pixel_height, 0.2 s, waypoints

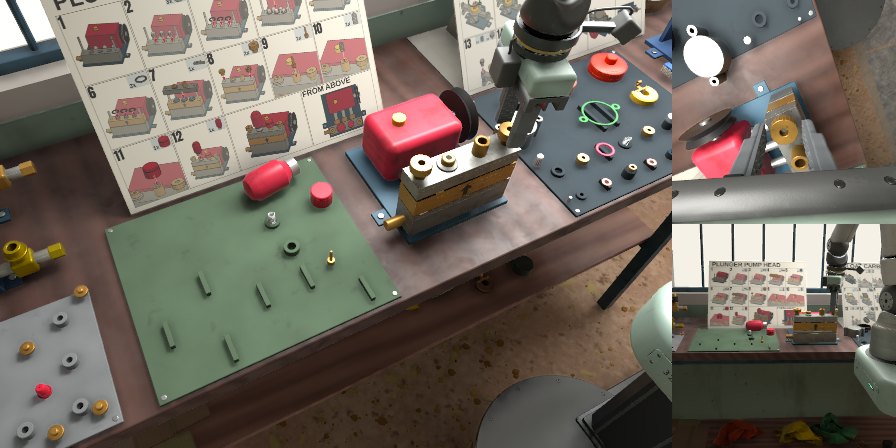R 233 489 522, 0 100 0, 13 0 -99, 36. Camera 621, 1 80 60, 100 -1 0

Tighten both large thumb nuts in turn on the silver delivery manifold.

R509128129500499500500
